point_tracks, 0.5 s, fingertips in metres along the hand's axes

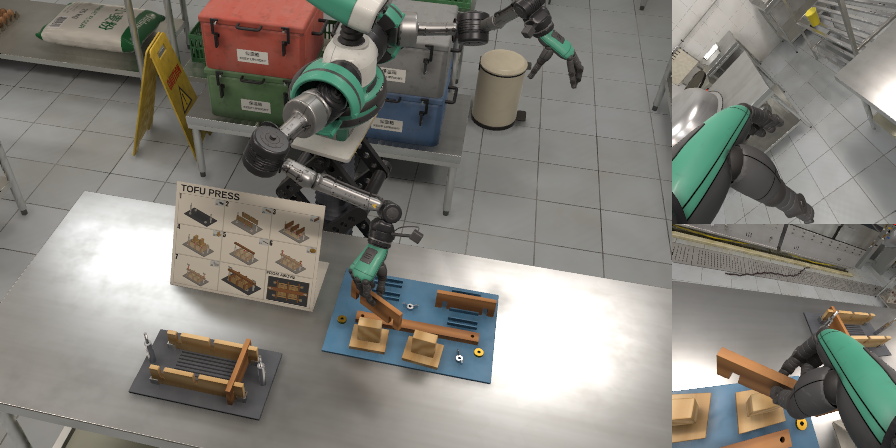R 98 186 1764, 17 83 53, -71 47 -52, 1, tips 15 35 124, 16 58 125, 7 45 63, -10 42 56, -22 42 51. L 595 -397 1950, -1 72 69, -93 -25 25, 96, tips 15 12 123, 21 -106 124, 4 -106 125, -13 -107 122, -28 -104 102. Base. Camera 2330, 1 -72 -69
0: (367.4, 258.9, 1.701)
1: (377.5, 295.5, 1.769)
2: (371.6, 300.1, 1.758)
3 thumb: (0.015, 0.035, 0.124)
4 index: (0.016, 0.058, 0.125)
5 middle: (0.007, 0.045, 0.063)
6 ring: (-0.010, 0.042, 0.056)
7 little: (-0.022, 0.042, 0.051)
10: (561.9, 38.6, 1.867)
11: (530.6, 73.9, 1.964)
12: (573.4, 82.4, 1.935)
13 thumb: (0.015, 0.012, 0.123)
14 index: (0.021, -0.106, 0.124)
15 middle: (0.004, -0.106, 0.125)
16 ring: (-0.013, -0.107, 0.122)
17 little: (-0.028, -0.104, 0.102)
base: (0.000, 0.000, 0.000)

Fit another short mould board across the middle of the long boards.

0: (317.8, 262.5, 1.675)
1: (326.7, 302.4, 1.737)
2: (319.4, 305.2, 1.730)
3 thumb: (0.016, 0.044, 0.121)
4 index: (0.017, 0.049, 0.122)
6 ring: (-0.010, 0.041, 0.057)
7 little: (-0.021, 0.041, 0.051)
10: (561.9, 38.8, 1.867)
11: (530.7, 74.1, 1.965)
12: (573.5, 82.5, 1.936)
